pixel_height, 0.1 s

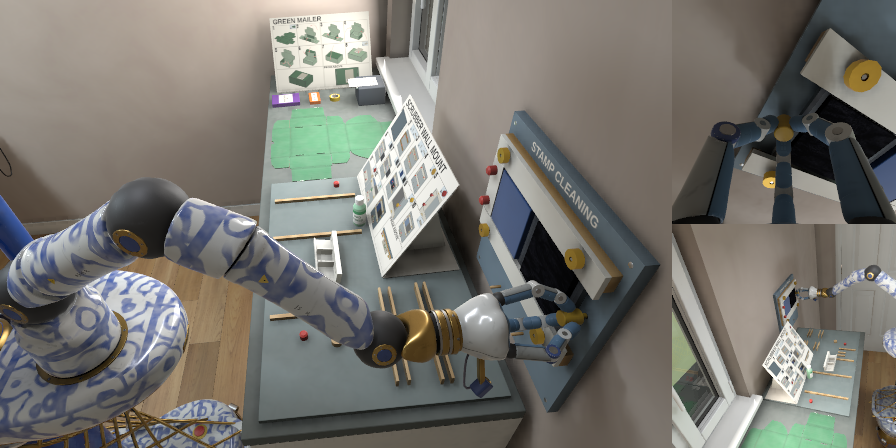R 286 491 336, 100 0 10, -10 0 100, 16, tips 0 -16 146, 13 8 146, -14 8 146. Base. Camera 801, -3 67 74, 100 4 0

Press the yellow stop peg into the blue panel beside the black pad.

R565318309500500500485t500517491i478487486m522486486
